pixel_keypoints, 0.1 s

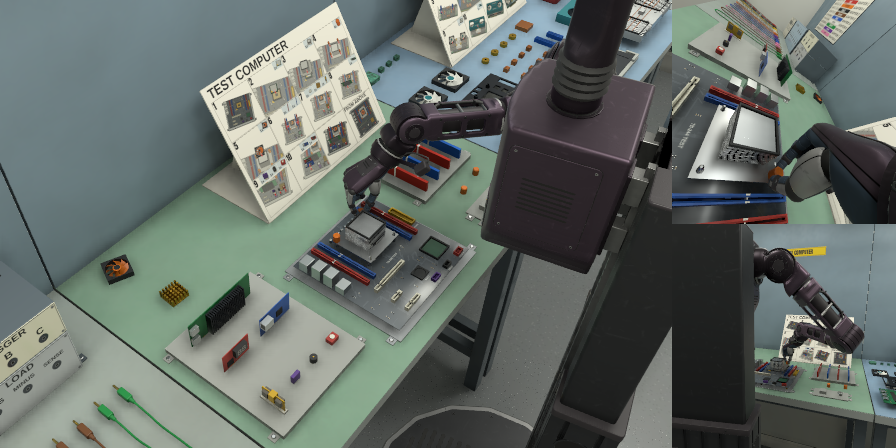R 50 -29 1418, -1 70 72, -93 26 -27, 2, tips 13 29 104, 13 50 105, 6 37 53, -9 35 47, -18 35 43. Base. Camera 1043, 0 -70 -72

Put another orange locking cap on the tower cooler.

R526409501528476501520480502t501512496i502488496m500500500r500500500l500500500 B500500500
